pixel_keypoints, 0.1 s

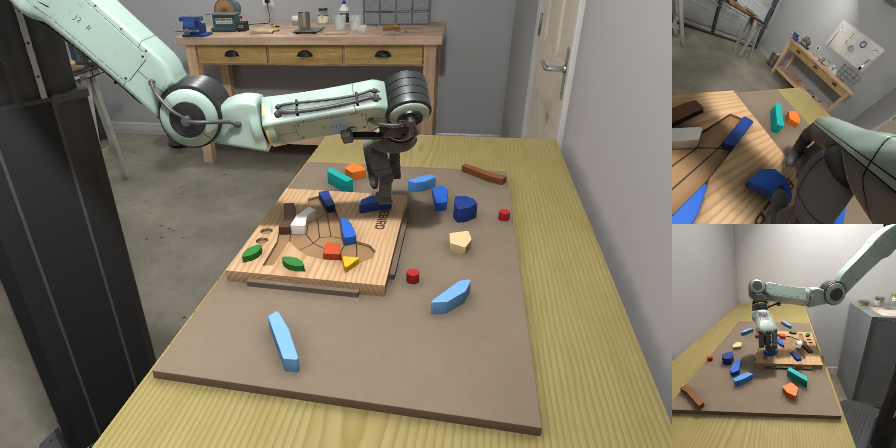R 85 -58 1054, 4 86 50, -13 -49 86, 22, tips 22 28 129, 22 85 131, 8 53 89, -13 49 80. Base. Camera 509, -4 -88 -47

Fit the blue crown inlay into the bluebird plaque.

R541379505542468507539456502t500500500i500500500m500500500r500500500 B500500500
